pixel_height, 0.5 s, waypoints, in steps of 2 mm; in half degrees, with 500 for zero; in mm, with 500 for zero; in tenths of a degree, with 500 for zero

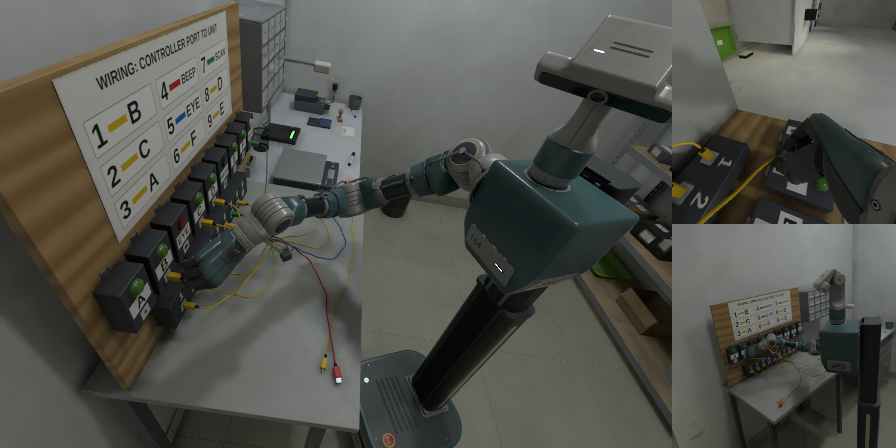R -227 564 430, -82 57 6, -8 0 -100, 0, tips 15 38 124, 16 54 125, 6 43 70, -10 40 63, -21 40 56. Base. Camera 1562, 10 65 76, 99 -15 0

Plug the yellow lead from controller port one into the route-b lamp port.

R186276500t500503499i500498499m500501495r500502497l500501498 B500500500
